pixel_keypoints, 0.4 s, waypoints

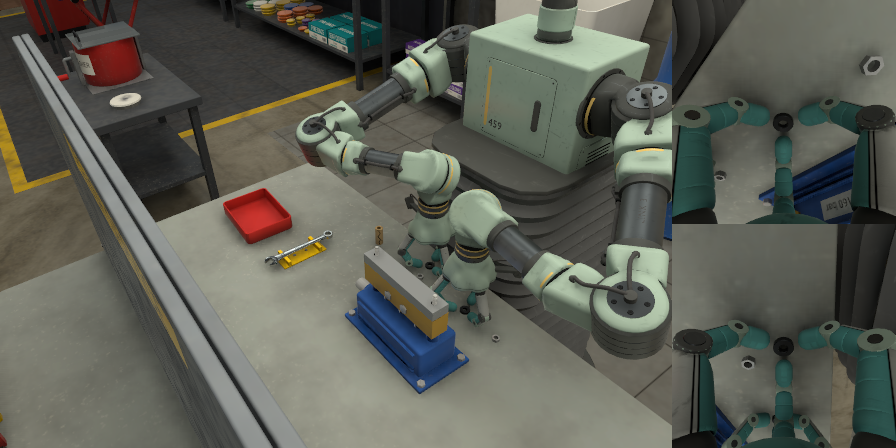R 203 91 1143, 7 79 61, 99 1 -13, 31, tips 0 -23 133, 20 11 132, -20 12 133. L 251 170 1033, 7 79 61, 34 55 -76, 31, tips 0 23 132, 20 -12 132, -20 -12 132. Base. Camera 777, -7 -79 -60

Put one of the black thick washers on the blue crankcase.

R594497501581562500602563501t500504500i496498500m504498500 L632560501633640503621617498t500497500i497502500m503502500 B500500500
